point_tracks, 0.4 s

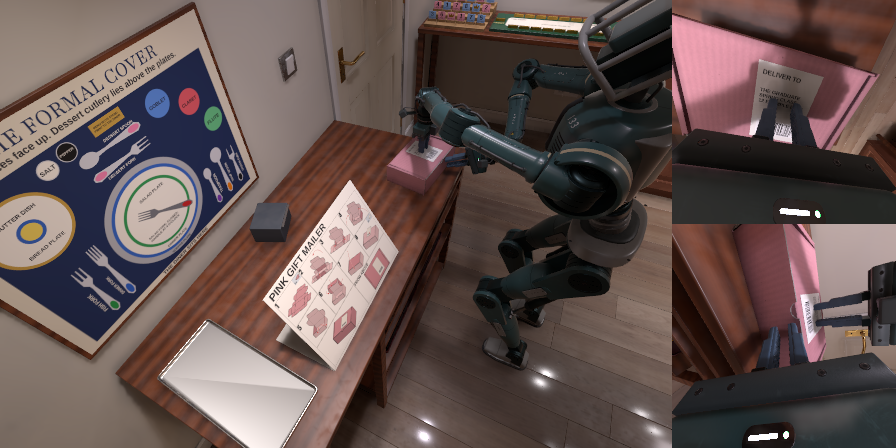R 415 -227 1345, -81 8 59, -44 -74 -51, 13. L 325 -285 1370, 9 63 77, 58 -66 47, 20. Base. Camera 978, -11 -64 -76
0: (482.7, 154.9, 1.275)
1: (449.8, 164.7, 1.353)
2: (447.2, 157.2, 1.337)
10: (425.4, 118.9, 1.278)
11: (424.9, 143.4, 1.380)
12: (419.8, 149.4, 1.361)
base: (0.000, 0.000, 0.000)

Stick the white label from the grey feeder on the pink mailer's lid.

0: (482.0, 154.8, 1.276)
1: (449.1, 164.6, 1.355)
2: (446.6, 157.1, 1.338)
10: (438.0, 124.0, 1.261)
11: (437.2, 148.6, 1.362)
12: (432.2, 154.8, 1.343)
